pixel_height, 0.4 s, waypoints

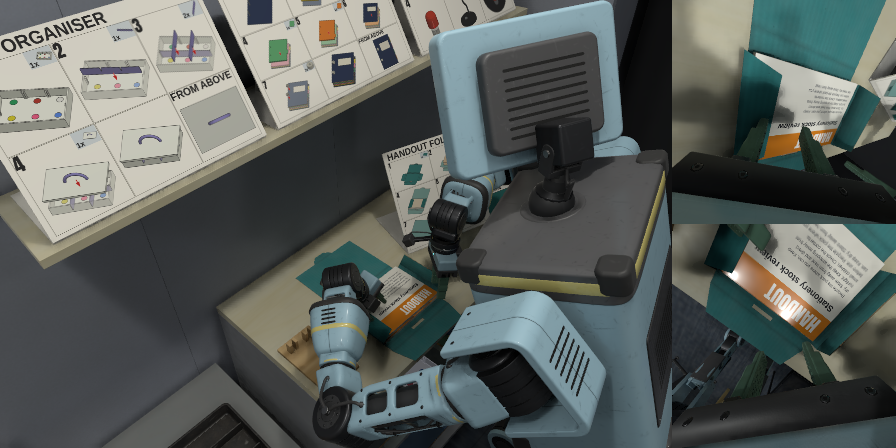R 194 975 924, -7 99 -10, -7 9 99, 50. L 35 1017 898, 36 86 35, 62 -50 60, 44. Base. Camera 1063, -4 63 77, 100 6 0

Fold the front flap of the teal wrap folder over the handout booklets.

R441293082507468500500 L374309041499500501501 B500500500
